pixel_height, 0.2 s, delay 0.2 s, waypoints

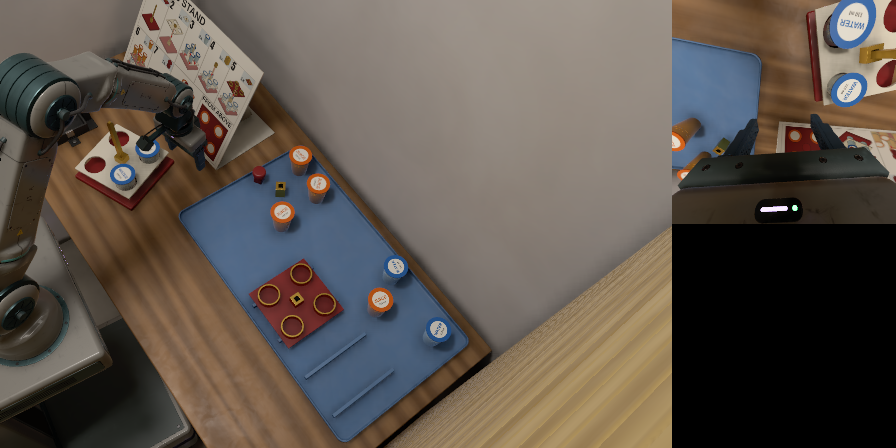R -206 1197 790, 3 100 5, -80 0 60, 75. Base. Camera 1330, 10 88 46, 99 -12 0

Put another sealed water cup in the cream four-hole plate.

R226173129504514496500 B500500500
